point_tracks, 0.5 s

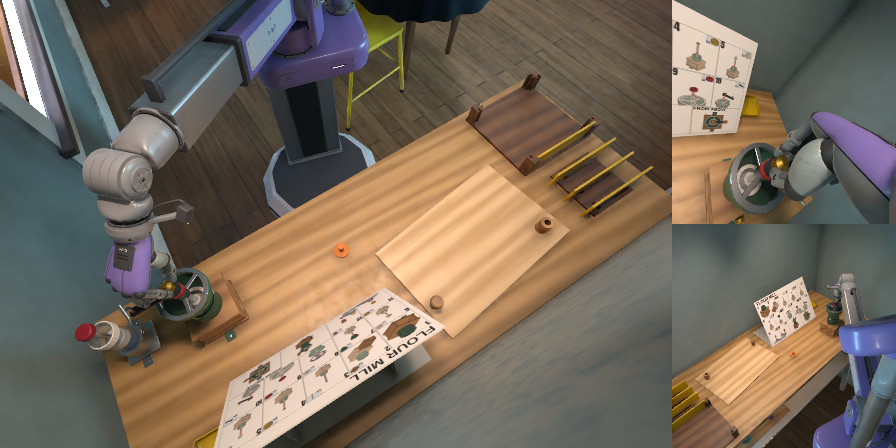R -310 115 621, 8 42 91, -27 88 -39, 14, tips 15 31 122, 23 59 122, 6 60 123, -8 29 64, -17 31 56. Base. Camera 843, -8 -42 -91
0: (123.5, 266.1, 0.512)
1: (169.7, 277.4, 0.628)
2: (161.1, 295.0, 0.615)
3: (0.015, 0.031, 0.122)
4: (0.023, 0.059, 0.122)
5: (0.006, 0.060, 0.123)
6: (-0.008, 0.029, 0.064)
7: (-0.017, 0.031, 0.056)
base: (0.000, 0.000, 0.000)

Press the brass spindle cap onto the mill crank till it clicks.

0: (118.0, 260.7, 0.496)
1: (166.9, 272.2, 0.612)
2: (157.0, 292.3, 0.598)
3: (0.015, 0.028, 0.122)
4: (0.023, 0.061, 0.122)
5: (0.006, 0.063, 0.123)
6: (-0.008, 0.029, 0.065)
7: (-0.017, 0.031, 0.057)
